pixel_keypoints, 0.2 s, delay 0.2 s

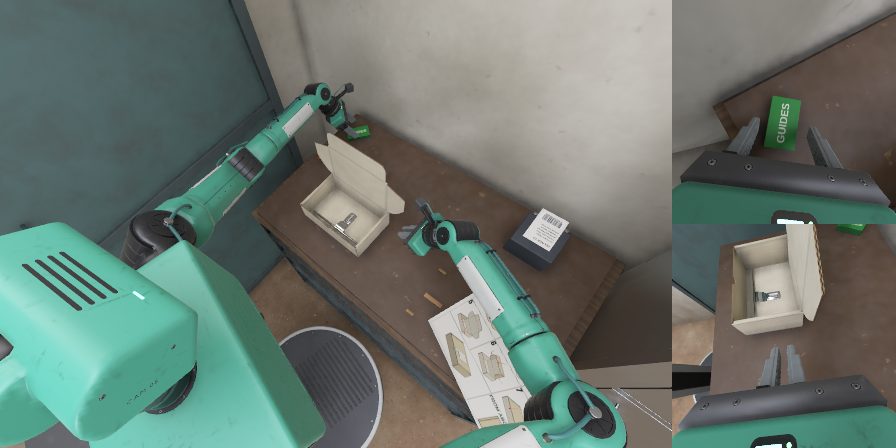R 194 24 919, -37 -1 93, 67 -70 26, 10. L 66 -366 1231, 62 30 73, 13 87 -47, 70. Base. Camera 1004, -14 -45 -88

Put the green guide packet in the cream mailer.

R594514501564517500570506500 L502336521522373523520350517 B500500500
